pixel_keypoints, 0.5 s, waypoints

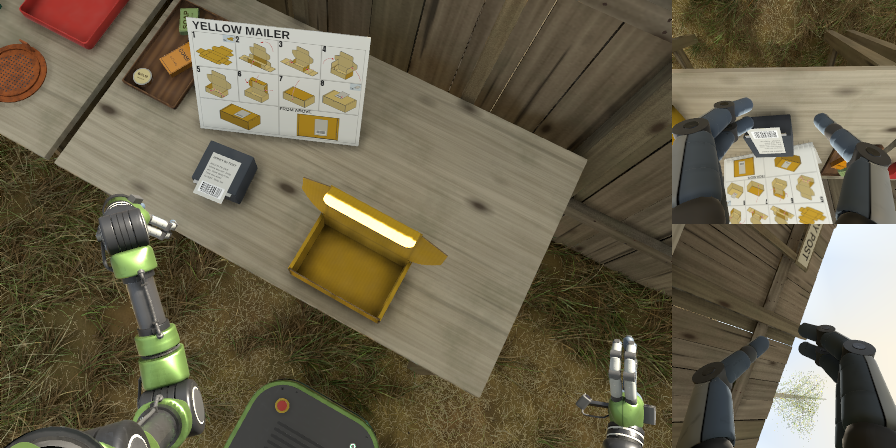R 535 226 1003, 0 -100 0, -59 0 -81, 32, tips 0 -25 145, 12 24 147, -12 23 146. L -409 -16 1225, 15 4 99, -82 -56 15, 67, tips 0 43 145, 12 -42 146, -12 -42 146. Base. Camera 2179, 0 -27 -96

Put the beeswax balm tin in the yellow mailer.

R787779500789677502785685498t500500500i500500500m500500500 L290483500305473500332503501t500500499i500500500m500500500 B520557476
